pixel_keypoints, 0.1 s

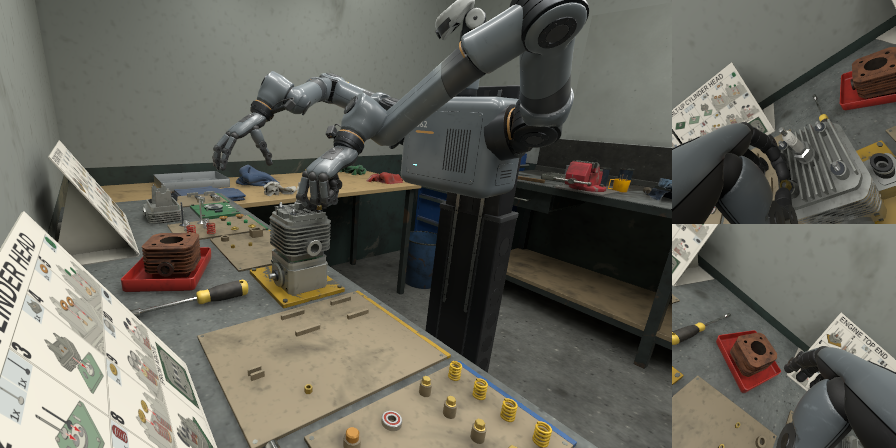R -242 -160 986, -2 95 31, -83 16 -54, 96, tips 17 -21 118, 30 113 120, 6 114 121, -19 114 117. L -33 -29 774, -4 95 31, 68 -20 70, 1, tips 18 -34 107, 25 -58 109, 6 -45 64, -13 -42 57. Base. Camera 379, 4 -95 -29

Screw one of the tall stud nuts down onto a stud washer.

R406340501429407501388412501t500500500i500500500m500500500r500500500 L485392504485475509482480495t500504500i500496500m500500500r500501500 B500500500
